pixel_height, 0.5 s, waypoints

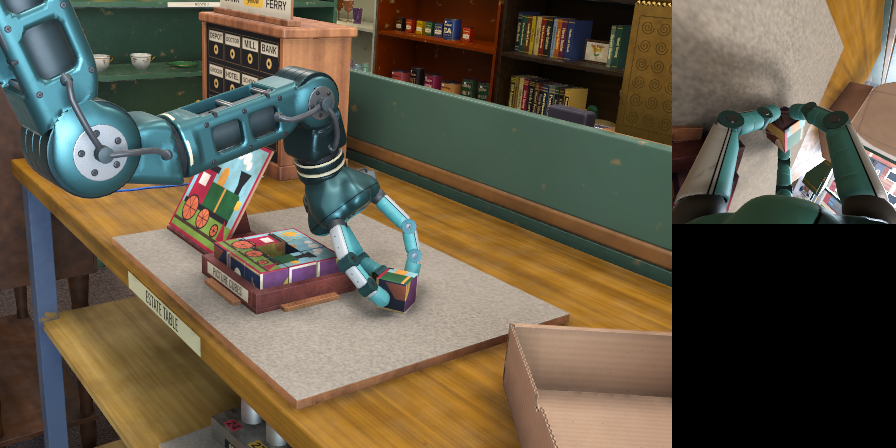R 90 369 883, 62 72 -31, 33 -60 -73, 39, tips 0 -14 152, 14 8 153, -47 27 153. Base. Camera 406, 1 33 95, 100 -4 0

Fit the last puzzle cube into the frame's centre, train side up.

R398259060502500505499t500500501i498499500m500500499 B500500500
